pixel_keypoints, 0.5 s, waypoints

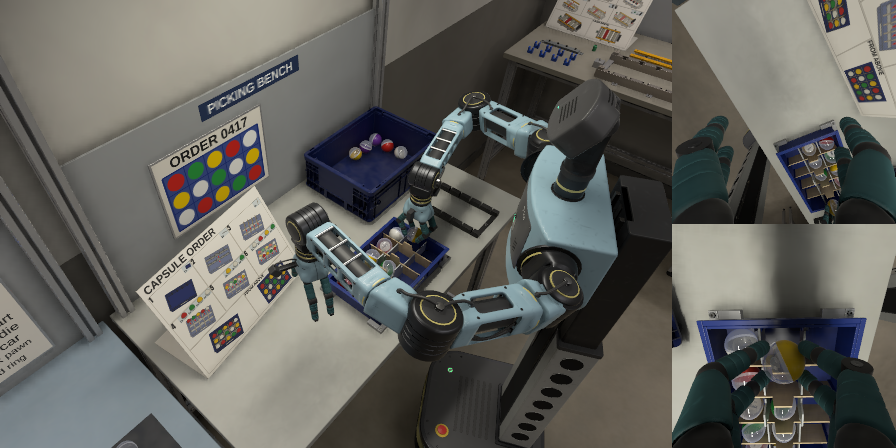R 238 25 1462, 1 69 72, 75 48 -46, 28, tips 19 -22 130, 19 22 130, -19 23 131, -19 -23 131. L -55 152 1115, 0 69 72, -40 -66 64, 112, tips 19 66 131, 19 -66 131, -19 -66 131, -19 66 131. Base. Camera 1160, 0 -69 -72

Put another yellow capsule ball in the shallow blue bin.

R582468502573507499582515504t500507498i501489497m500489497r501513496 L473547500t500500500i500500500m500500500r500500500 B500500500
